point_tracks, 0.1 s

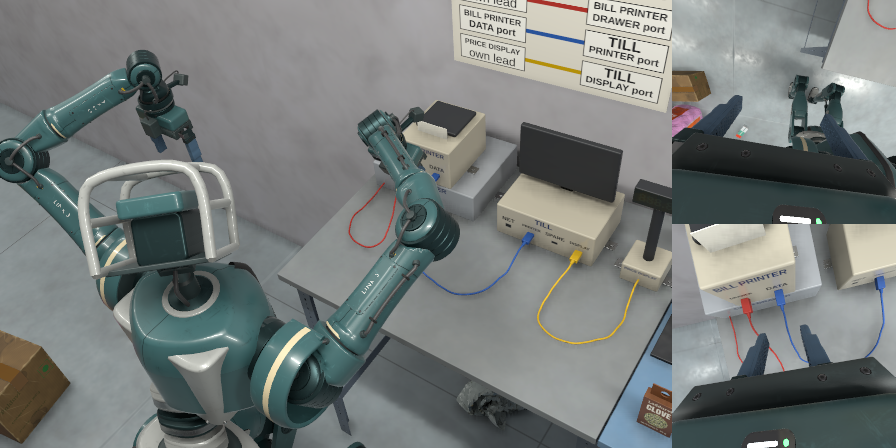R 169 -116 1515, 43 34 84, 77 35 -53, 45. L -333 -148 1453, 16 70 70, 77 35 -53, 110. Base. Camera 1197, -16 -70 -70
0: (391.8, 147.5, 1.414)
1: (399.2, 166.4, 1.532)
2: (423.6, 175.3, 1.498)
10: (158.8, 106.9, 1.370)
11: (198.5, 162.4, 1.419)
12: (158.5, 144.4, 1.488)
base: (0.000, 0.000, 0.000)

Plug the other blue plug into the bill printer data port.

0: (385.0, 147.4, 1.391)
1: (392.9, 166.6, 1.509)
2: (417.5, 175.6, 1.475)
10: (158.7, 107.0, 1.370)
11: (198.4, 162.4, 1.419)
12: (158.5, 144.4, 1.488)
